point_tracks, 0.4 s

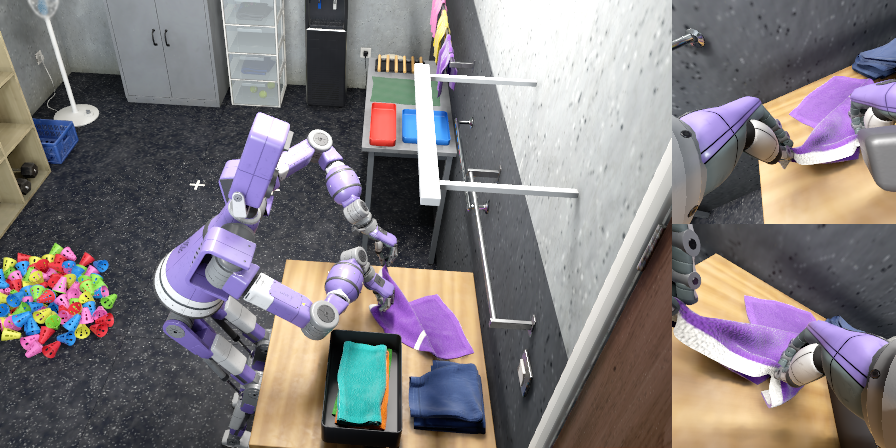R 161 276 2061, -1 75 66, 94 23 -25, 0, tips 19 43 124, 20 59 124, 7 53 127, -13 51 121. L 181 139 2128, 4 90 43, -99 -1 11, 0, tips 15 -37 126, 22 -53 126, 9 -51 126, -13 -47 122. Base. Camera 2391, 2 -75 -66
0: (383.3, 278.2, 1.982)
1: (378.5, 301.3, 2.064)
2: (384.0, 302.8, 2.059)
3: (0.019, 0.043, 0.124)
4: (0.020, 0.059, 0.124)
5: (0.007, 0.053, 0.127)
6: (-0.013, 0.051, 0.121)
10: (385.1, 231.7, 2.077)
11: (382.5, 261.5, 2.129)
12: (388.1, 261.6, 2.127)
13: (0.015, -0.037, 0.126)
14: (0.022, -0.053, 0.126)
15: (0.009, -0.051, 0.126)
16: (-0.013, -0.047, 0.122)
base: (0.000, 0.000, 0.000)

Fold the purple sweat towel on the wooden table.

0: (385.1, 274.9, 1.963)
1: (379.6, 298.3, 2.044)
2: (385.2, 299.5, 2.041)
3: (0.020, 0.077, 0.104)
4: (0.020, 0.044, 0.117)
5: (0.005, 0.038, 0.119)
6: (-0.013, 0.052, 0.121)
10: (383.9, 231.8, 2.077)
11: (381.3, 261.5, 2.130)
12: (386.9, 261.6, 2.128)
13: (0.020, -0.078, 0.105)
14: (0.019, -0.031, 0.115)
15: (0.005, -0.038, 0.120)
